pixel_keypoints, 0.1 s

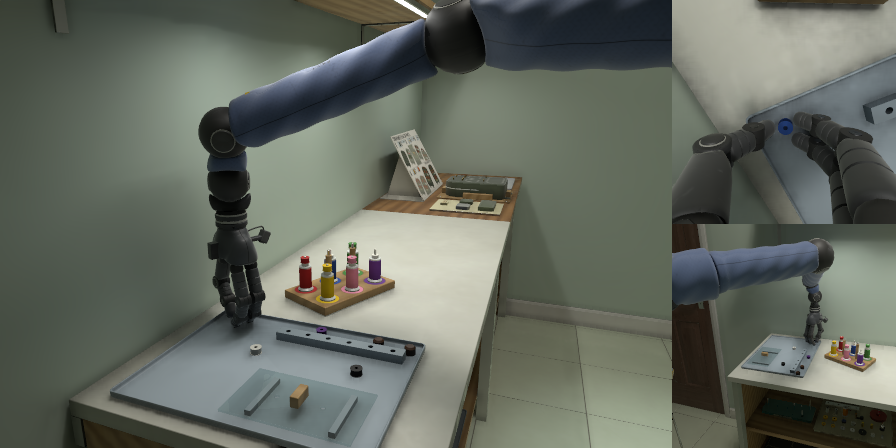R -198 174 994, 0 96 27, 65 20 -73, 22, tips 0 -23 177, 15 21 178, -15 22 178. Base. Camera 450, -1 -97 -26

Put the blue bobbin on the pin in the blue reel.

R397545500396624498405634503t500502500i500498500m500498500
